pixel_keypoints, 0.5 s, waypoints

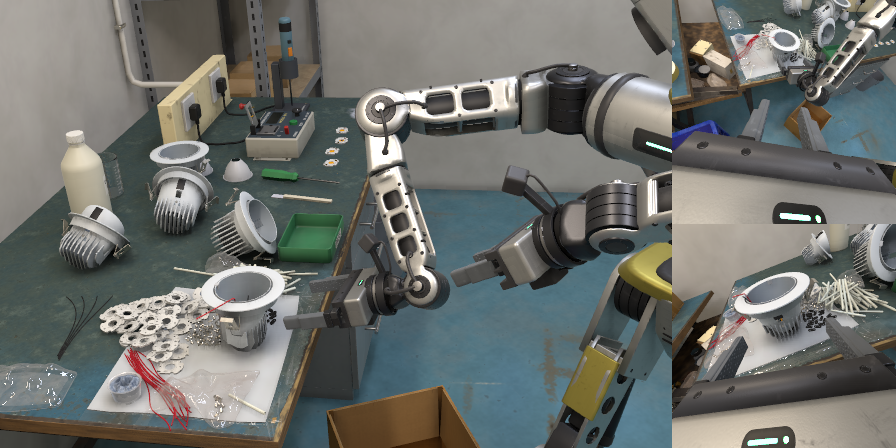R -51 130 1298, -91 15 39, 31 -40 86, 110. L 170 54 981, -58 29 76, 66 -39 65, 40. Camera 796, -6 -88 -46

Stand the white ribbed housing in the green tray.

R537613511457660504477594503 L711524500648548500622579500
